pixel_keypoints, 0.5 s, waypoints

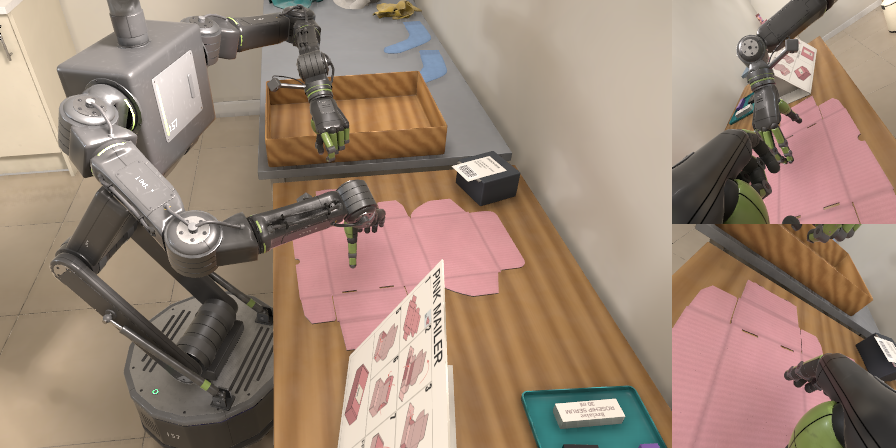R 48 45 1217, 3 78 62, 21 -62 76, 96, tips 15 -12 123, 21 106 124, 4 106 125, -13 107 122, -28 104 102. L -24 -152 1306, 6 89 45, -32 -41 85, 29, tips 16 -16 107, 16 -77 108, 6 -44 74, -10 -40 66, -21 -39 60. Base. Camera 1639, -3 -78 -62

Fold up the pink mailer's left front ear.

R520463500t500500500r500500500 L477332492480400498483411499t500500500i500500499m500500498r500500500l500501499 B500500500
